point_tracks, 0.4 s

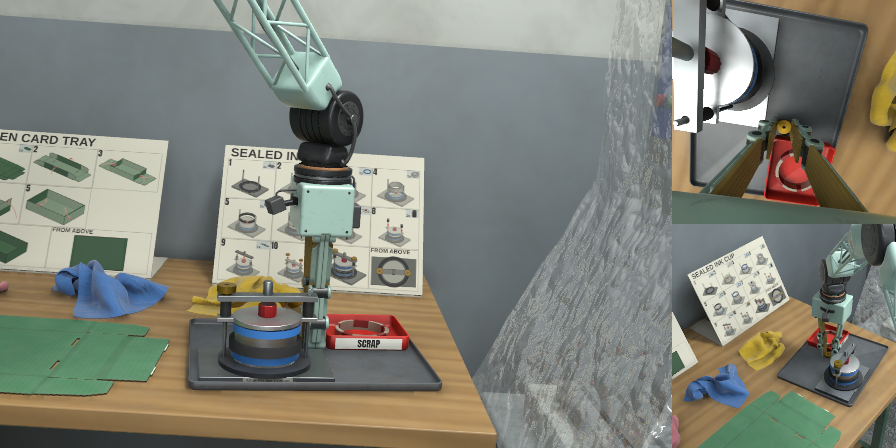R -36 169 1370, -6 98 18, -18 -19 96, 26. Camera 451, 7 -98 -18
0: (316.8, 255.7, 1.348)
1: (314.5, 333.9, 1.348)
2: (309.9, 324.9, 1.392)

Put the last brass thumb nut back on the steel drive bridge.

0: (317.6, 244.5, 1.345)
1: (316.2, 322.4, 1.348)
2: (309.8, 314.8, 1.386)
